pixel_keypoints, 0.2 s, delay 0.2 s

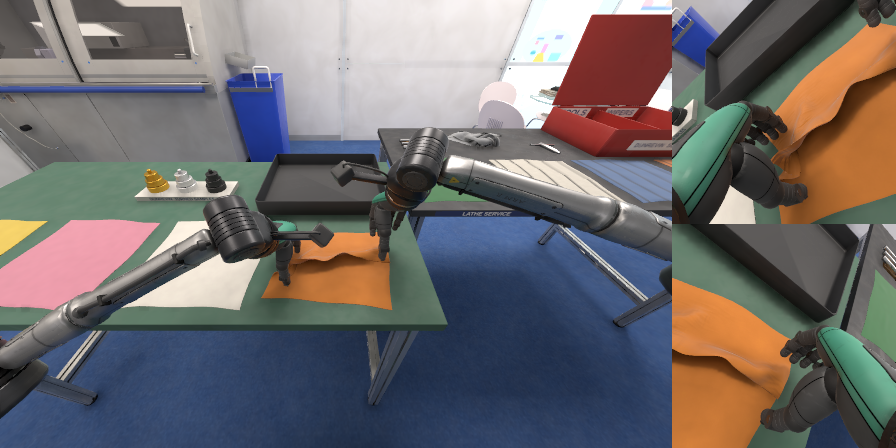R 90 37 472, -3 87 49, 0 -49 87, 70, tips 15 5 124, 22 90 126, 4 89 126, -13 90 122, -27 89 109. L -96 83 473, 2 75 66, -5 66 -75, 69, tips 15 -6 124, 21 -90 125, 4 -89 126, -12 -88 122, -28 -89 109. Base. Head 0 28. Camera 394, 0 -75 -66

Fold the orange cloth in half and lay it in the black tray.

R549444500545545494538507505t500500501i501501499m500500500r500500500l499503499 L443492496449585491458531501t500502500i500500501m500499500r500498500l500498499
